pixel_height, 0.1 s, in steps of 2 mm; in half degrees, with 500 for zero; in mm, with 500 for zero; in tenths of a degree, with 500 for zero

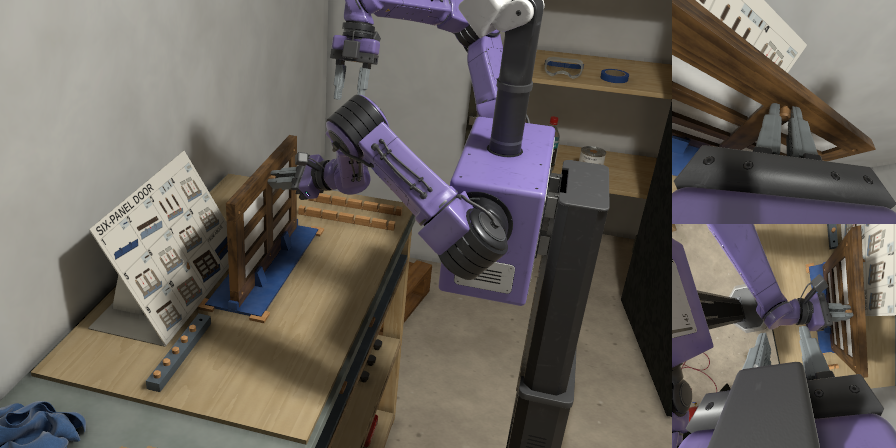R 46 579 1590, -10 94 -32, -96 0 29, 40. L -118 810 1639, -83 32 45, 26 -50 83, 14. Base. Camera 1924, 1 49 87, 100 -3 0

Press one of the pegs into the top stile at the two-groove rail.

R348095673500500500500 L274178557501498503486 B500500500
